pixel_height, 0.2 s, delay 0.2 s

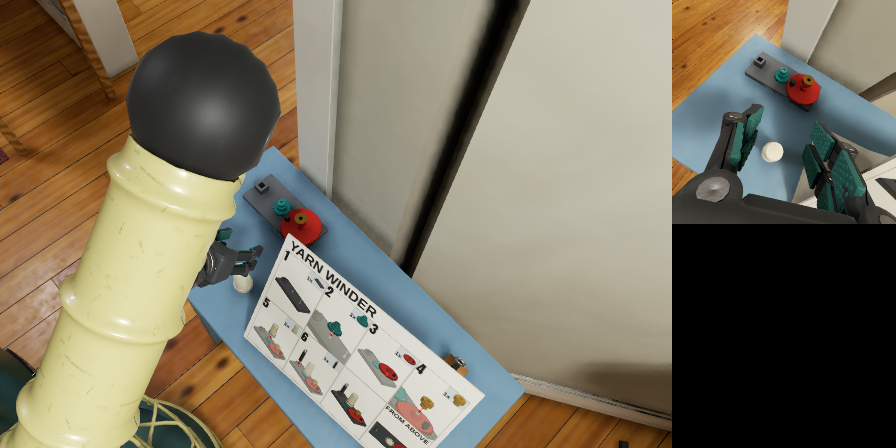R -154 1006 446, 30 81 51, 86 0 -51, 60. Camera 1167, 3 89 45, 100 -4 0

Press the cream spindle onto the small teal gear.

R238258124502505499500
